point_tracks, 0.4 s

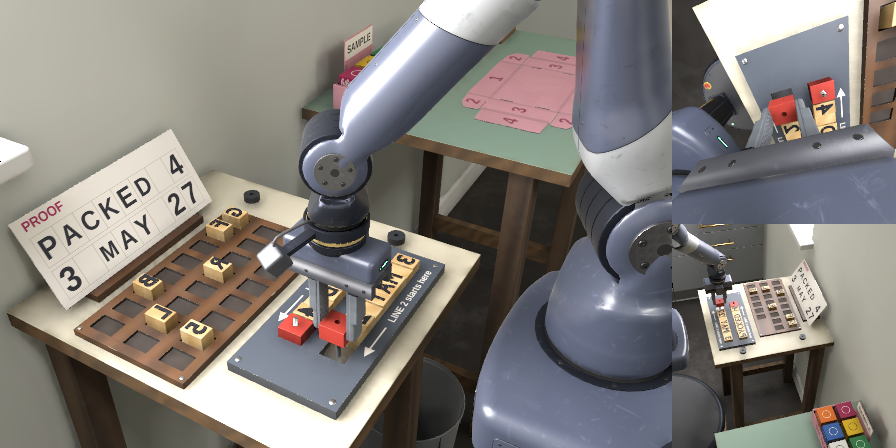R 2 114 795, 1 82 57, -86 -29 42, 33. Base. Camera 607, -1 -82 -57
0: (335.8, 237.7, 0.726)
1: (356.6, 329.2, 0.784)
2: (316.9, 313.3, 0.806)
base: (0.000, 0.000, 0.000)

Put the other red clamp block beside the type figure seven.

0: (336.3, 240.8, 0.728)
1: (353.6, 330.7, 0.787)
2: (320.5, 317.3, 0.806)
